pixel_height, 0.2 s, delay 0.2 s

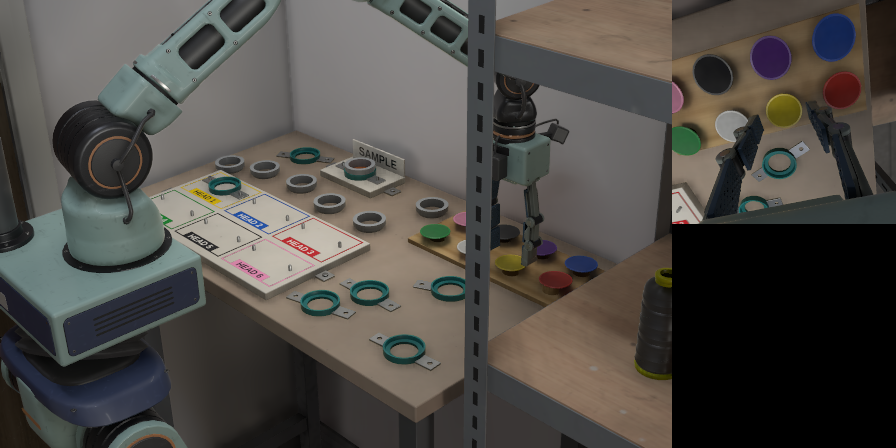R 232 818 1466, 1 100 -1, 66 -1 -75, 61. Base. Camera 876, -2 47 88, 100 5 0

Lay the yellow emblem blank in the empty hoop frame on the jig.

R510245053500500500500 B500500500
